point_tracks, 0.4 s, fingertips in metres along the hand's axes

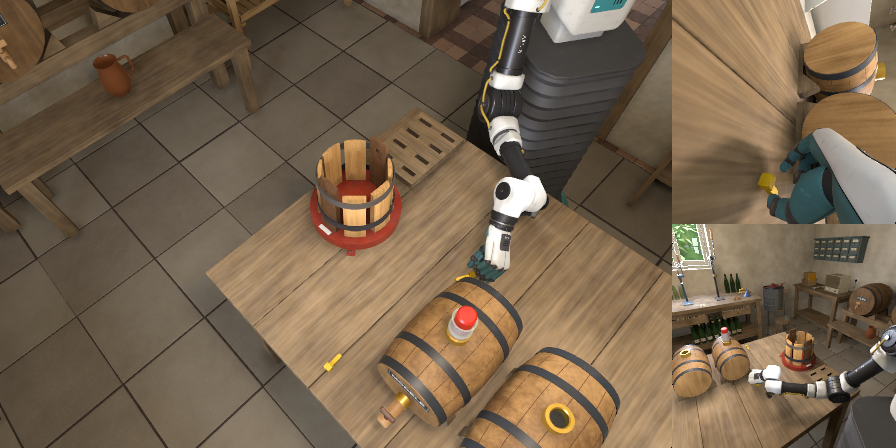R 357 123 1213, -51 54 66, 21 83 -52, 17, tips 15 24 124, 15 70 126, 7 43 74, -10 40 66, -21 39 59. Base. Camera 1909, -5 -52 -85
0: (509.9, 246.9, 1.134)
1: (471.7, 264.5, 1.223)
2: (477.0, 277.3, 1.203)
3 thumb: (0.015, 0.024, 0.124)
4 index: (0.015, 0.070, 0.126)
5 middle: (0.007, 0.043, 0.074)
6 ring: (-0.010, 0.040, 0.066)
7 little: (-0.021, 0.039, 0.059)
base: (0.000, 0.000, 0.000)

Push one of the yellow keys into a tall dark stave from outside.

0: (517.1, 248.9, 1.153)
1: (472.1, 264.3, 1.222)
2: (477.3, 277.1, 1.203)
4 index: (0.015, 0.070, 0.125)
